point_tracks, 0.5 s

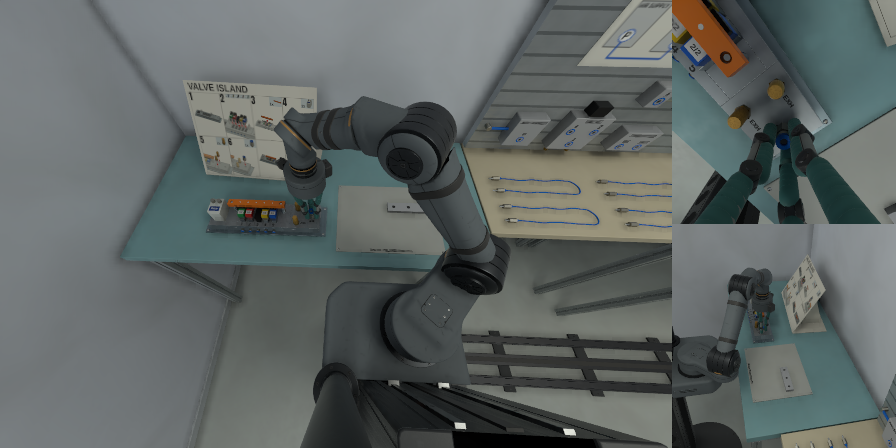R -76 -35 704, 0 49 87, -6 -87 49, 17. Base. Camera 645, 0 -49 -87
0: (306.6, 188.0, 0.599)
1: (310.7, 217.1, 0.694)
2: (310.6, 207.0, 0.713)
base: (0.000, 0.000, 0.000)

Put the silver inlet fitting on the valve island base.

0: (306.6, 188.3, 0.600)
1: (306.0, 218.4, 0.693)
2: (315.3, 206.2, 0.716)
